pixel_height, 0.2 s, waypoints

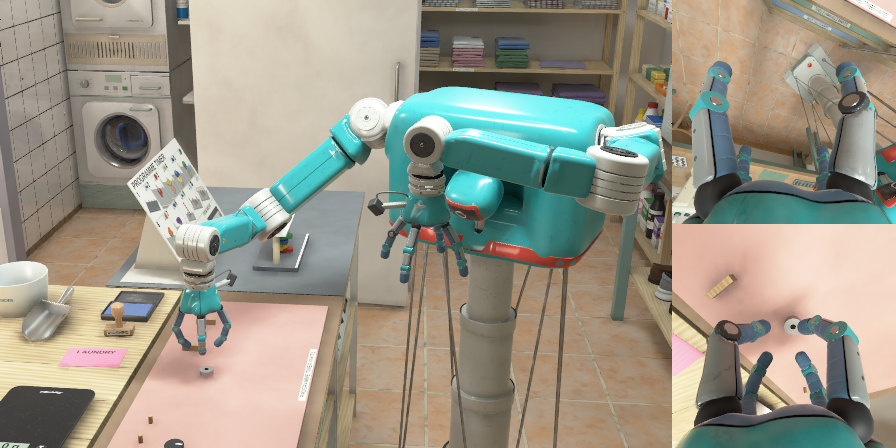R -264 824 1504, -1 100 0, 14 0 -99, 43, tips 0 -28 123, 29 0 123, 0 29 123, -28 0 123. L 151 573 1331, 0 100 0, -86 0 51, 126, tips 0 73 123, 73 0 123, 0 -73 123, -73 0 123. Base. Camera 902, 0 35 93, 100 0 0

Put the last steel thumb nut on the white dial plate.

R200346074499498500501t500501500i499500500m500501500r500500500 L423260329500500500500 B500500500
